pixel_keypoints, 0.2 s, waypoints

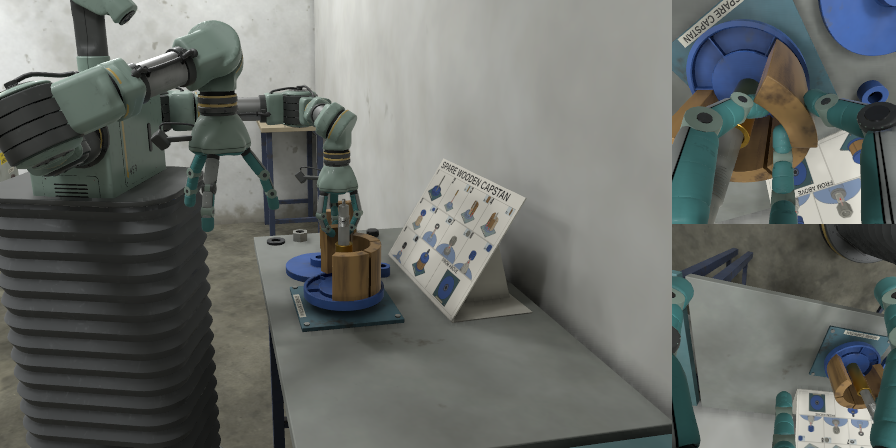R -179 -27 989, 0 95 30, 12 -30 95, 142, tips 0 -82 147, 71 41 147, -71 41 147. L 5 11 1410, 2 96 28, -17 -28 95, 28, tips 0 26 147, 16 -11 147, -17 -11 147. Base. Camera 599, 0 -95 -30

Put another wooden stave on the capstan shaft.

R384362500372496500402454500 L500431501500505495503511505t500482492i500512497m499511498 B500500500
